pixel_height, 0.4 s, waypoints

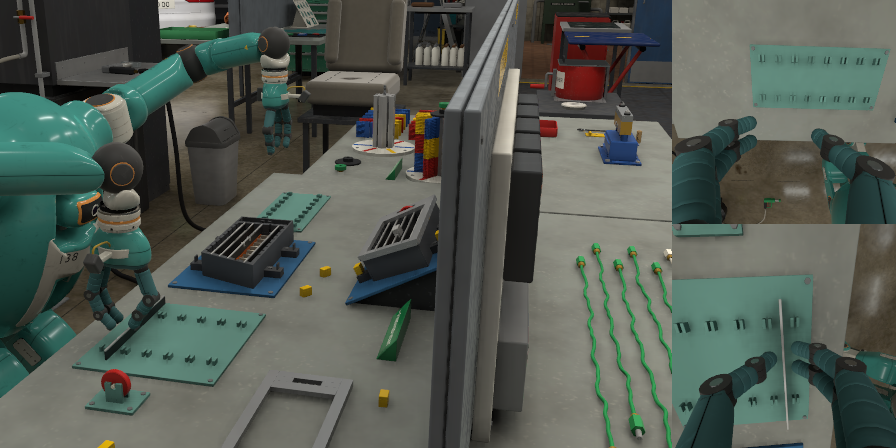R -318 510 1056, -5 100 2, -97 -5 22, 15, tips 0 -16 146, 12 16 147, -12 16 146. L -140 411 1789, 0 100 0, -25 0 -97, 60, tips 0 39 145, 12 -38 147, -12 -38 147. Base. Camera 554, 0 32 95, 100 0 0

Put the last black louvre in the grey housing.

R124326029501500501489t500507500i500495500m500494500 L275143143500500500501t500500500i500500500m500500500
